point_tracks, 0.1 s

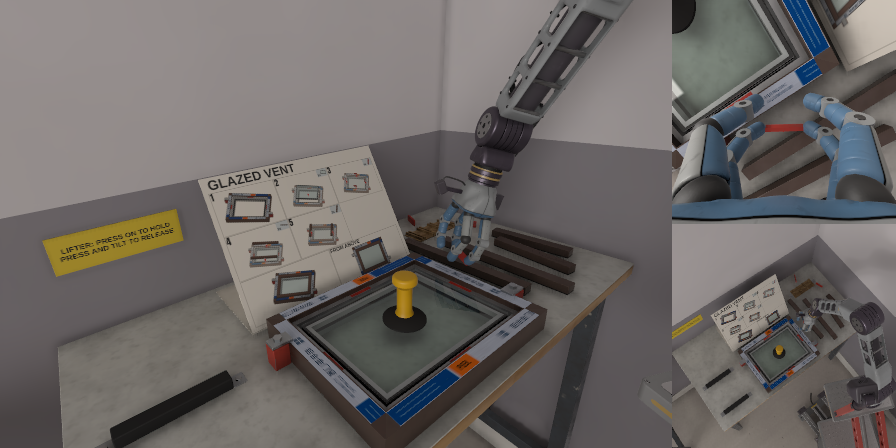R 250 54 772, -25 91 34, -10 -37 92, 43, tips 19 -30 147, 18 30 146, -18 31 147, -18 -31 147. Base. Camera 429, -6 -93 -37
0: (475.5, 195.3, 0.731)
1: (460.2, 255.5, 0.743)
2: (448.3, 242.3, 0.801)
3: (0.019, -0.030, 0.147)
4: (0.018, 0.030, 0.146)
5: (-0.018, 0.031, 0.147)
6: (-0.018, -0.031, 0.147)
base: (0.000, 0.000, 0.000)

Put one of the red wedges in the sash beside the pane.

0: (471.5, 204.9, 0.690)
1: (463.3, 270.3, 0.693)
2: (442.0, 256.8, 0.748)
5: (-0.018, 0.024, 0.146)
6: (-0.018, -0.025, 0.146)
